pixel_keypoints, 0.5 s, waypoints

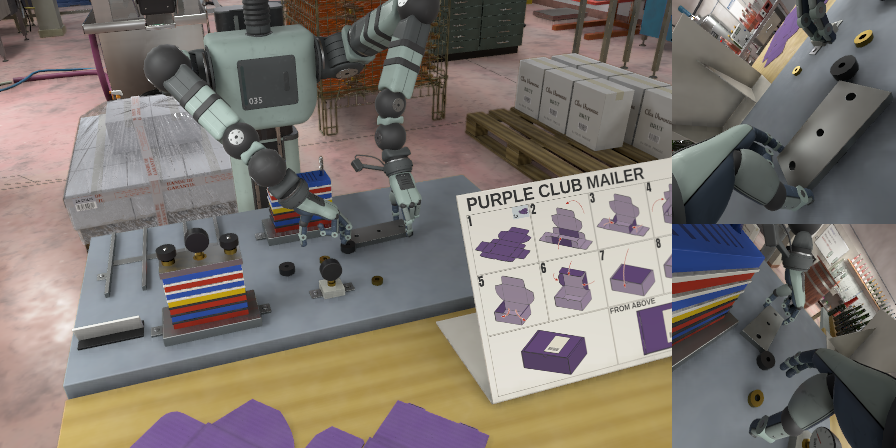R -25 32 1150, 4 87 50, 99 -11 10, 68, tips 13 -1 104, 20 80 105, 5 80 105, -8 34 55. L 149 4 1267, 5 87 50, -32 -46 83, 35, tips 12 -6 105, 12 -71 105, 6 -37 53, -8 -35 48. Base. Camera 648, -4 -87 -49

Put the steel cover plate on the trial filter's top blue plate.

R483443500466524501507518499t500500500i500500500m500500500r500500500 L568423503564489498572500508t503463491i505538489m500500500r499499499 B500500500
